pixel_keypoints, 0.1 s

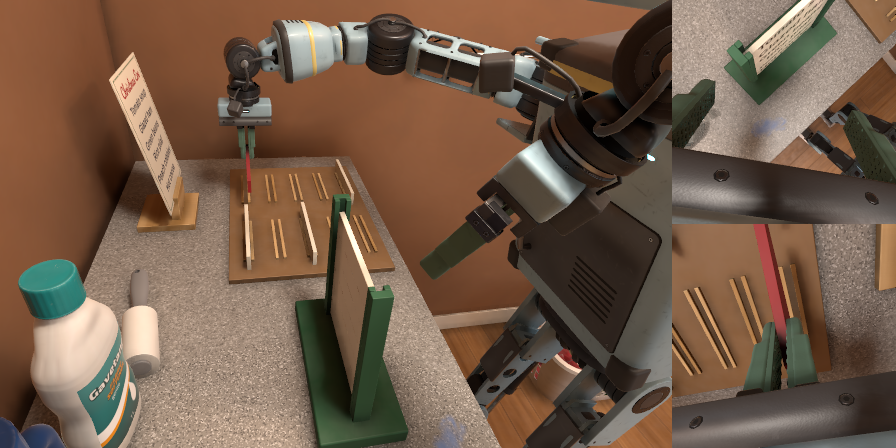R -205 -165 967, -7 82 57, -98 6 -20, 7. L 128 12 403, -40 53 75, 68 -38 63, 110. Base. Camera 550, 7 -83 -56

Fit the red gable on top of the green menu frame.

R416303447424384450414383451 L733396500660481500596562499
